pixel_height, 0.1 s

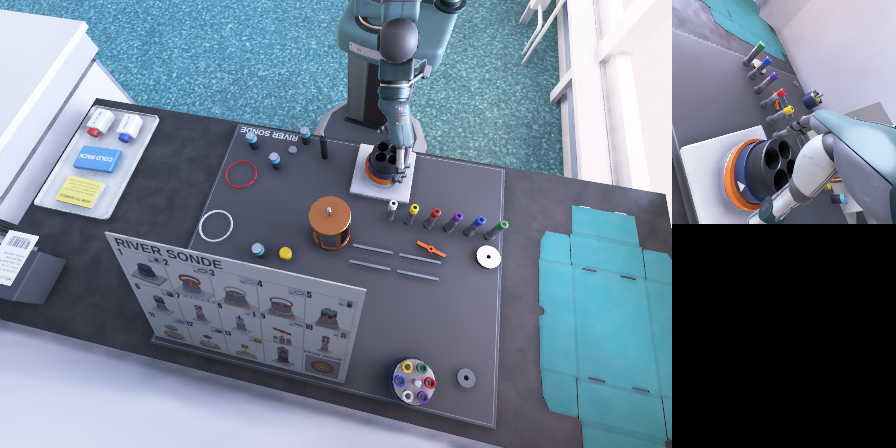R 110 633 414, -18 98 -7, 23 -3 -97, 96, tips 15 -24 117, 21 112 120, 4 113 121. Base. Camera 732, -2 93 36, 100 2 0

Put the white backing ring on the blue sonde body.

R388153107500500500500t499504502i500501499m500500500 B500500500
